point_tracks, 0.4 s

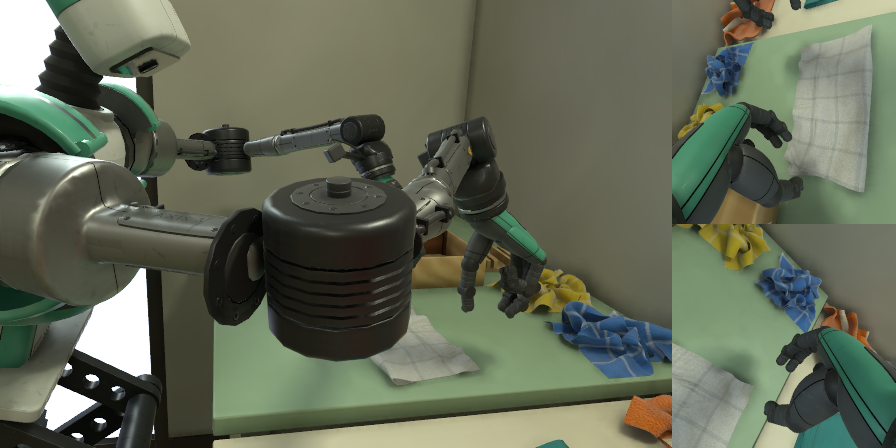R 201 104 707, -19 96 22, 94 11 33, 45, tips 15 17 124, 24 77 125, 6 77 125, -10 40 66, -22 39 59. L 83 59 910, -19 92 35, -80 -35 49, 44, tips 14 -17 124, 24 -77 126, 6 -76 125, -10 -40 66, -21 -39 59. Base. Camera 377, 4 -96 -26
0: (511.5, 214.4, 0.681)
1: (466.8, 300.9, 0.696)
2: (508.6, 303.8, 0.718)
3: (0.015, 0.017, 0.124)
4: (0.024, 0.077, 0.125)
5: (0.006, 0.077, 0.125)
6: (-0.010, 0.040, 0.066)
7: (-0.022, 0.039, 0.059)
10: (400.6, 191.4, 0.869)
11: (368.6, 251.1, 0.926)
12: (400.6, 265.5, 0.895)
13: (0.014, -0.017, 0.124)
14: (0.024, -0.077, 0.126)
15: (0.006, -0.076, 0.125)
16: (-0.010, -0.040, 0.066)
17: (-0.021, -0.039, 0.059)
base: (0.000, 0.000, 0.000)

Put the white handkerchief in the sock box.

0: (524.3, 208.9, 0.679)
1: (484.3, 297.6, 0.697)
2: (526.2, 297.6, 0.717)
4: (0.024, 0.076, 0.125)
5: (0.006, 0.076, 0.125)
7: (-0.021, 0.039, 0.059)
10: (399.9, 200.4, 0.833)
11: (374.0, 263.0, 0.895)
12: (402.4, 278.5, 0.851)
13: (0.015, -0.017, 0.124)
14: (0.024, -0.076, 0.126)
15: (0.006, -0.077, 0.125)
16: (-0.010, -0.040, 0.065)
